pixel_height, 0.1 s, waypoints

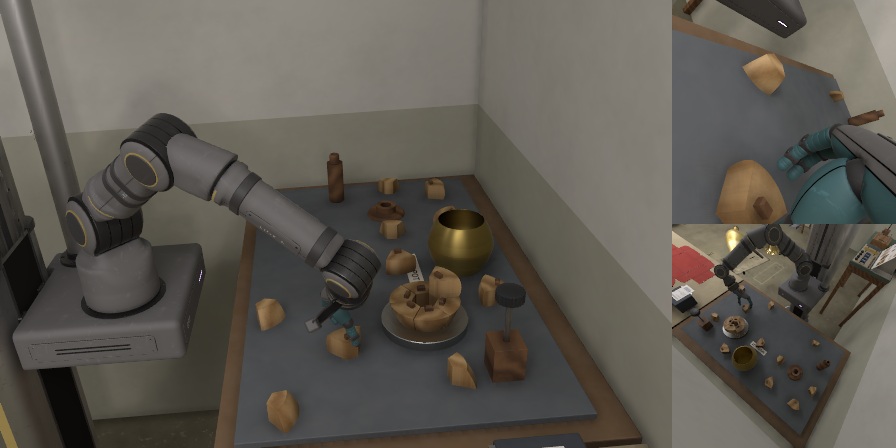R -19 635 854, 21 97 12, -41 -2 91, 55, tips 13 6 104, 18 73 105, 4 73 105. Base. Camera 694, -2 46 89, 100 5 0

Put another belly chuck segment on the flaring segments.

R345335043500500500499t500502500i500499500m500499500 B500500500
